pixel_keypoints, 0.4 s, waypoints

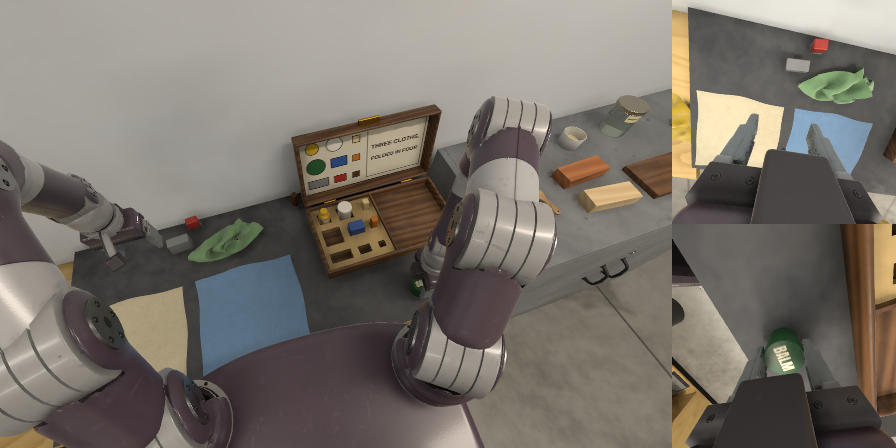R 228 157 849, 0 53 84, -16 -83 53, 51. L -436 47 708, -7 39 92, 94 -27 18, 70. Base. Head -14 57. Camera 838, 0 -54 -84

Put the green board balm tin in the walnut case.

R599530413591582424583548422 L272499500325522500282539500 B500500500
